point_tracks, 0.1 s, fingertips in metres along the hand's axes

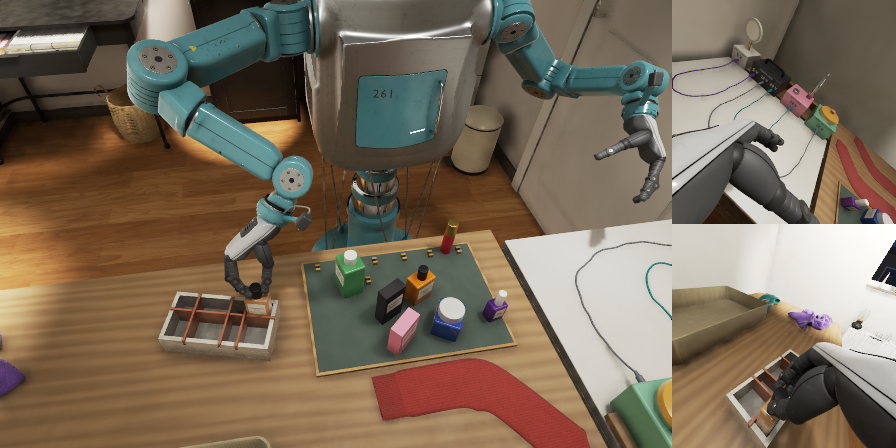R -150 119 815, 12 91 40, -98 18 -13, 15, tips 15 31 125, 21 60 125, 4 62 126. L 584 -99 901, -73 68 -7, -68 -73 7, 96, tips 15 12 123, 21 -106 124, 4 -106 125. Base. Camera 802, 0 -68 -74
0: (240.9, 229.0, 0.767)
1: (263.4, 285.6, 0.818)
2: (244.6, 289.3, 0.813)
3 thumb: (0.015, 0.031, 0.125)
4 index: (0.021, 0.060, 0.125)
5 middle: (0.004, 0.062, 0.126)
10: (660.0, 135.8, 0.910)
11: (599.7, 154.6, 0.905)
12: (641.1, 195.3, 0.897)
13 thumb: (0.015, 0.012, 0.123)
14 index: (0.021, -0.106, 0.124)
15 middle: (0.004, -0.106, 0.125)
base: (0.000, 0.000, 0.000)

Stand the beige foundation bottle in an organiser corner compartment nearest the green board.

0: (242.0, 233.5, 0.776)
1: (260.2, 290.0, 0.825)
2: (249.5, 292.2, 0.823)
3 thumb: (0.015, 0.043, 0.122)
4 index: (0.021, 0.052, 0.123)
5 middle: (0.004, 0.057, 0.125)
10: (660.0, 135.9, 0.910)
11: (599.7, 154.7, 0.905)
12: (641.1, 195.4, 0.897)
